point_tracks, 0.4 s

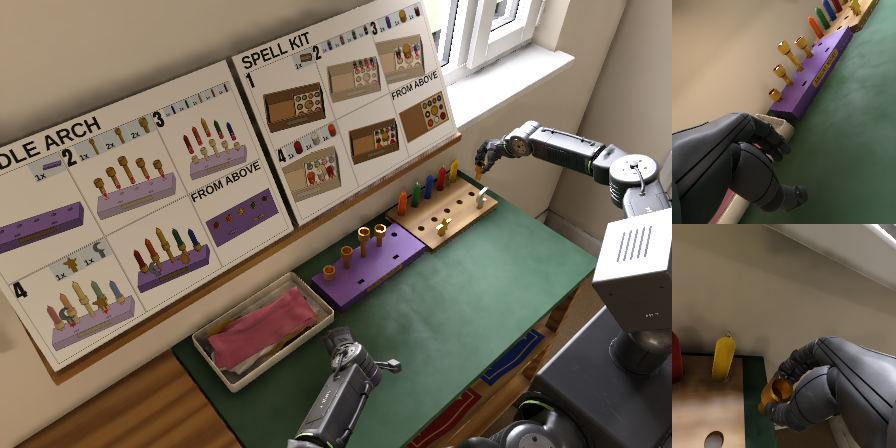R 414 -164 1565, -26 69 68, -10 -72 69, 22, tips 13 22 104, 20 57 106, 5 57 105, -9 35 47, -18 35 42. L 19 273 1158, -4 57 82, 23 81 -55, 38, tips 13 -14 105, 18 -64 105, 3 -64 105, -10 -65 102, -23 -67 92. Base. Camera 1091, 0 -70 -72
0: (500.4, 131.4, 1.484)
1: (483.0, 170.1, 1.550)
2: (478.9, 160.6, 1.579)
3: (0.013, 0.022, 0.104)
4: (0.020, 0.057, 0.106)
5: (0.005, 0.057, 0.105)
6: (-0.009, 0.035, 0.047)
7: (-0.018, 0.035, 0.042)
10: (347.7, 330.0, 1.059)
11: (347.6, 366.4, 1.142)
12: (341.1, 340.7, 1.173)
13: (0.013, -0.014, 0.105)
14: (0.018, -0.064, 0.105)
15: (0.003, -0.064, 0.105)
16: (-0.010, -0.065, 0.102)
17: (-0.023, -0.067, 0.092)
base: (0.000, 0.000, 0.000)

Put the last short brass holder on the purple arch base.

0: (496.5, 132.1, 1.442)
1: (478.1, 170.3, 1.513)
2: (475.3, 163.9, 1.532)
3: (0.014, 0.032, 0.102)
4: (0.019, 0.051, 0.104)
5: (0.005, 0.053, 0.104)
6: (-0.009, 0.036, 0.046)
10: (347.8, 330.1, 1.059)
11: (347.6, 366.6, 1.141)
12: (341.1, 340.9, 1.173)
15: (0.003, -0.065, 0.105)
16: (-0.010, -0.064, 0.102)
